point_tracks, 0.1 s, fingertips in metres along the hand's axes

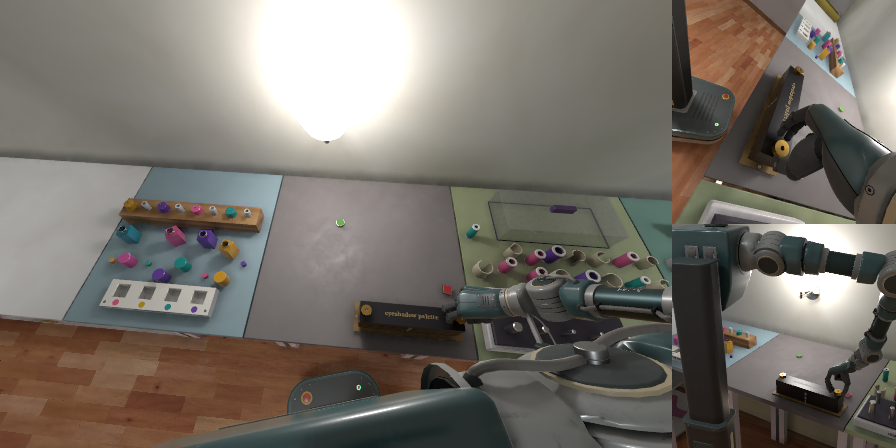R 321 244 710, 0 54 84, -98 -16 11, 33, tips 15 22 124, 24 70 125, 7 70 125, -10 41 60, -21 40 56. Base. Camera 821, 0 -52 -85
0: (480.2, 304.5, 0.609)
1: (470.3, 319.9, 0.707)
2: (449.1, 315.8, 0.713)
3 thumb: (0.015, 0.022, 0.124)
4 index: (0.024, 0.070, 0.125)
5 middle: (0.007, 0.070, 0.125)
6 ring: (-0.010, 0.041, 0.060)
7 little: (-0.021, 0.040, 0.056)
base: (0.000, 0.000, 0.000)

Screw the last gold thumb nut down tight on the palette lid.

0: (480.4, 304.6, 0.608)
1: (470.2, 318.6, 0.708)
2: (449.4, 317.5, 0.710)
3 thumb: (0.015, 0.023, 0.124)
4 index: (0.024, 0.069, 0.125)
5 middle: (0.007, 0.071, 0.125)
6 ring: (-0.010, 0.041, 0.061)
7 little: (-0.021, 0.040, 0.059)
